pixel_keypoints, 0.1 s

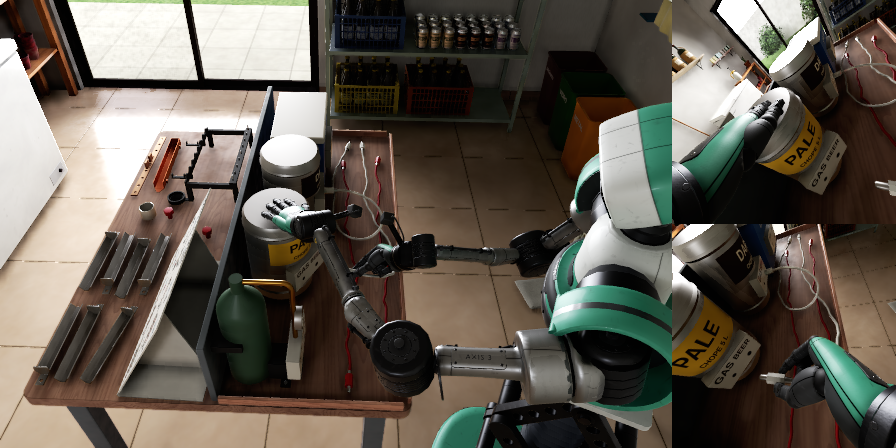R 49 116 1278, -77 53 35, 19 -33 92, 5, tips 14 33 124, 16 61 126, 7 45 63, -10 43 55, -22 42 50. L -91 37 1233, -10 61 79, 44 74 -51, 34, tips 55 -104 74, 26 -146 93, 4 -158 96, -18 -147 94, -40 -123 85. Base. Camera 1080, 0 -73 -68

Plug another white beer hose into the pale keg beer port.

R552536504513571516515567510t503511497i501489496m500500499r500500500l500500500 L461479514464540511458523506t499500500i502509509m501516517r501507507l500500500 B500500500
